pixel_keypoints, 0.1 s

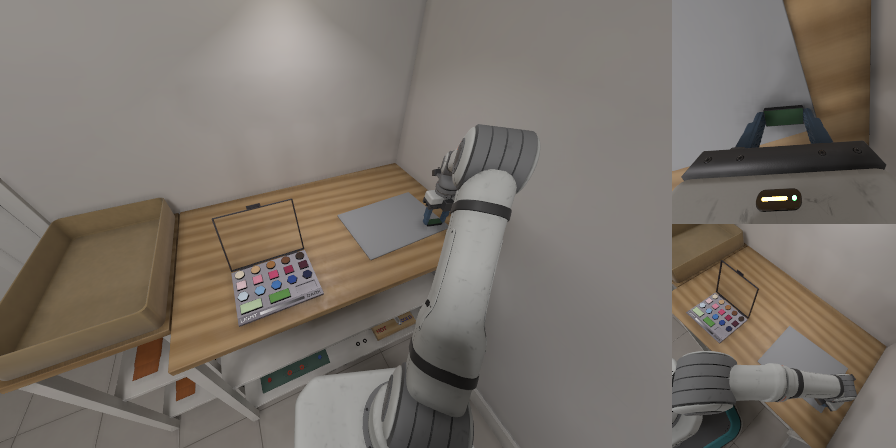R 356 -16 866, -1 72 69, 98 -12 14, 55. Base. Camera 1408, 0 -73 -69

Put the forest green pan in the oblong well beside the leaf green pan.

R608445479589488481605484480 B500500500
